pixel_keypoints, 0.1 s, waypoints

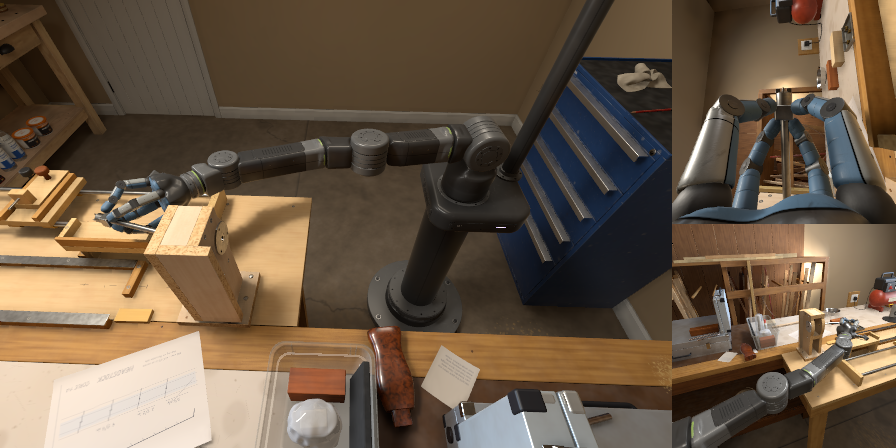R -445 -12 655, -71 47 -52, 49 86 11, 22, tips 0 -23 145, 21 1 145, 1 15 145, -14 0 145. Camera 1560, 1 -65 -76

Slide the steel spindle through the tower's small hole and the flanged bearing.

R337455496277484495285501493t500518491i482488491m488484491r515503492
